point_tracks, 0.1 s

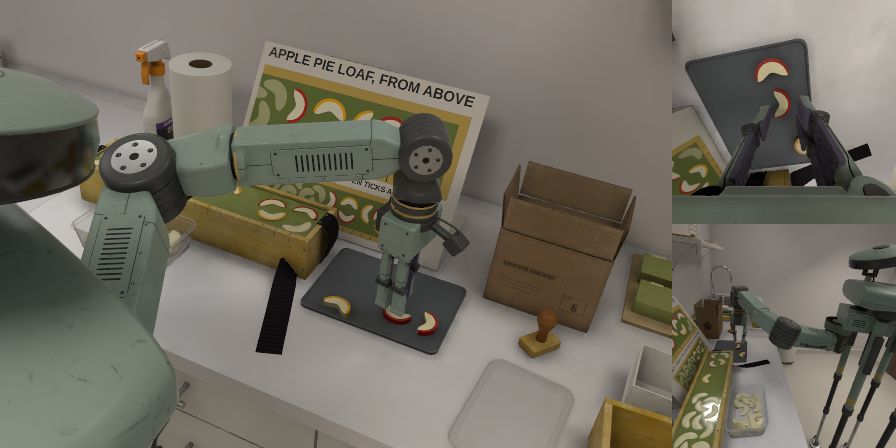R 93 101 1035, -8 82 57, -58 43 -69, 33. Base. Camera 723, 8 -82 -57
0: (409.2, 225.6, 0.966)
1: (406.7, 282.7, 1.053)
2: (388.5, 300.3, 1.016)
base: (0.000, 0.000, 0.000)

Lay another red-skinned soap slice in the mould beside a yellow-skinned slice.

0: (408.2, 227.0, 0.968)
1: (406.1, 283.9, 1.054)
2: (387.9, 301.6, 1.018)
